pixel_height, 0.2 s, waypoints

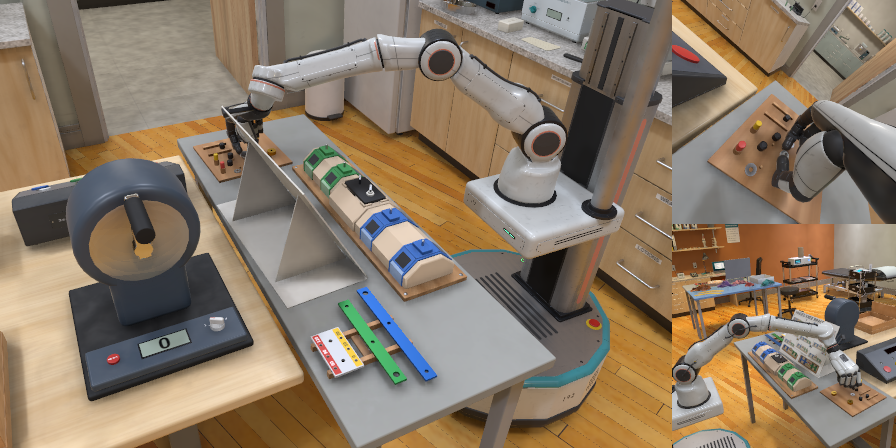R -247 805 1429, 0 100 -1, -56 1 83, 2, tips 24 50 154, 26 83 156, 9 63 92, -14 60 82, -31 59 74. Base. Camera 825, 1 59 81, 100 -2 0

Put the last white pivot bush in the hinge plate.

R245154027500500500498t501502499i500497499m500500500r500501500l500500500 B500500500
